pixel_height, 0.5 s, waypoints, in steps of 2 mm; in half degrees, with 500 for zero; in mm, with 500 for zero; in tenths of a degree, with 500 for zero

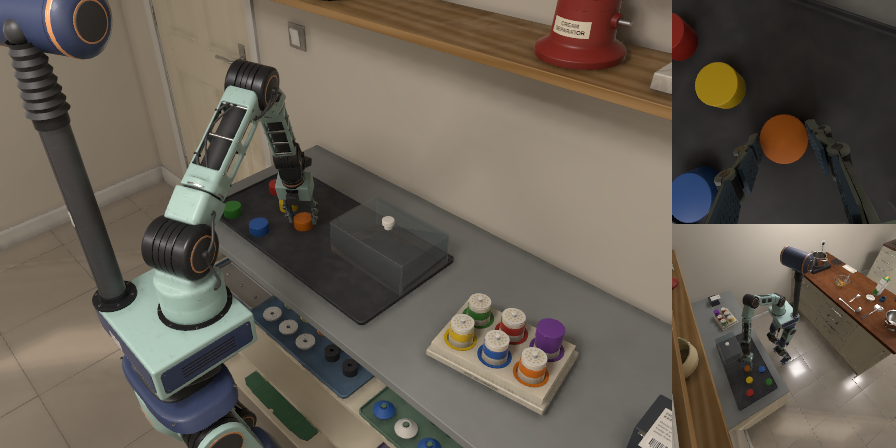R -147 1025 1449, 5 94 34, 99 0 -16, 57. Base. Camera 1865, -3 59 81, 100 5 0

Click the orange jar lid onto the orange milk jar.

R303206441500502500490 B500500500
